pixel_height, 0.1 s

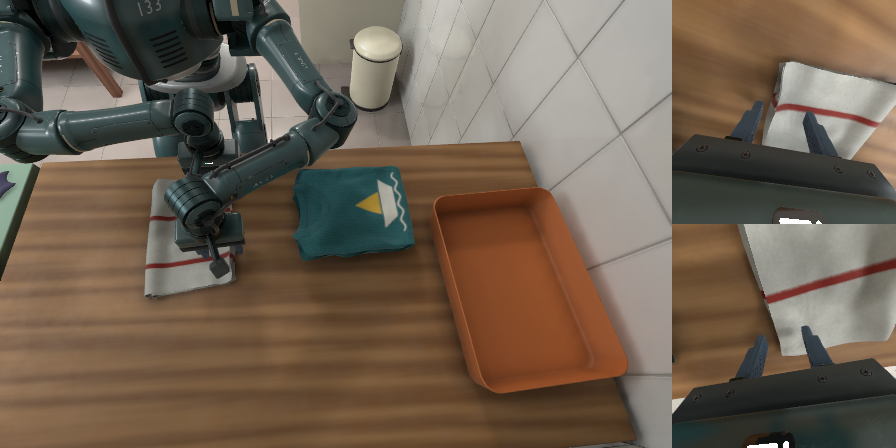R -237 629 380, -6 100 -6, -98 -7 -16, 48. L -214 634 226, -8 100 0, -98 -8 -18, 57. Base. Camera 665, 3 91 41, 100 -3 0

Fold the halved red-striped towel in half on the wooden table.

R220186027504499503500 L222249026
